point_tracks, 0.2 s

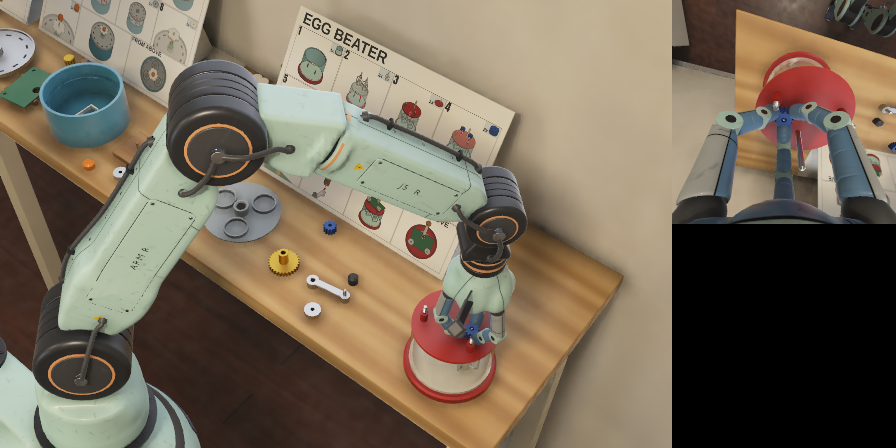R 190 147 1253, 2 67 75, -57 -61 55, 15, tips 0 -15 146, 13 8 146, -14 8 146. Base. Camera 1170, 0 -65 -76
0: (479.5, 274.4, 1.164)
1: (478.9, 336.0, 1.244)
2: (462.7, 319.4, 1.263)
3: (0.000, -0.015, 0.146)
4: (0.013, 0.008, 0.146)
5: (-0.014, 0.008, 0.146)
base: (0.000, 0.000, 0.000)

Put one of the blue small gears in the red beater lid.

0: (479.6, 274.2, 1.163)
1: (480.3, 337.2, 1.242)
2: (461.6, 317.9, 1.264)
3: (0.000, -0.019, 0.146)
4: (0.017, 0.009, 0.146)
5: (-0.017, 0.011, 0.145)
